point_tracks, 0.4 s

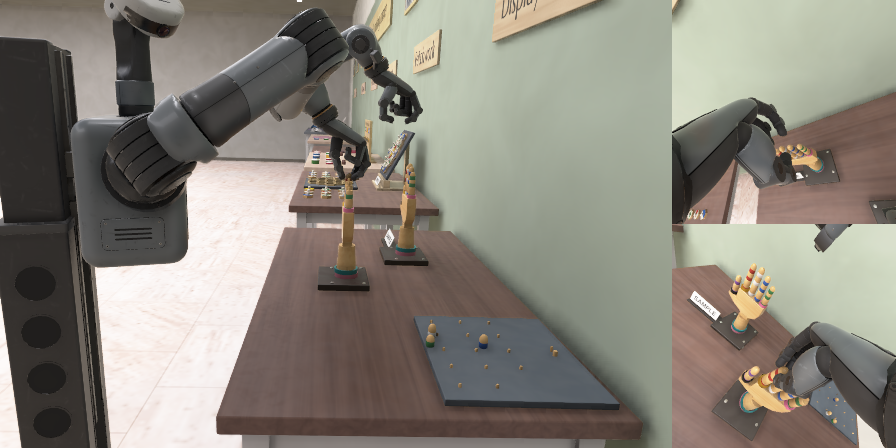R 28 -122 1183, -4 97 24, 99 0 15, 11, tips 17 34 123, 25 60 124, 6 63 124, -14 43 57. L 160 -257 1247, -3 97 23, -95 5 -32, 14, tips 17 -25 107, 26 -68 110, 6 -44 75, -13 -40 67. Base. Camera 1156, 3 -97 -23
0: (348.6, 122.7, 1.154)
1: (340.1, 172.9, 1.180)
2: (352.5, 173.1, 1.185)
3: (0.017, 0.034, 0.123)
4: (0.025, 0.060, 0.124)
5: (0.006, 0.063, 0.124)
6: (-0.014, 0.043, 0.057)
10: (400.2, 74.0, 1.220)
11: (391.4, 122.6, 1.242)
12: (403.5, 122.9, 1.253)
13: (0.017, -0.025, 0.107)
14: (0.026, -0.068, 0.110)
15: (0.006, -0.044, 0.075)
16: (-0.013, -0.040, 0.067)
base: (0.000, 0.000, 0.000)

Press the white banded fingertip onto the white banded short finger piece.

0: (353.4, 110.0, 1.126)
1: (343.3, 161.6, 1.153)
2: (358.7, 162.0, 1.157)
3: (0.017, 0.030, 0.123)
4: (0.025, 0.064, 0.124)
5: (0.006, 0.064, 0.124)
6: (-0.014, 0.042, 0.062)
10: (400.3, 74.2, 1.220)
11: (391.6, 122.9, 1.242)
12: (403.6, 123.1, 1.253)
14: (0.026, -0.067, 0.109)
16: (-0.013, -0.041, 0.066)
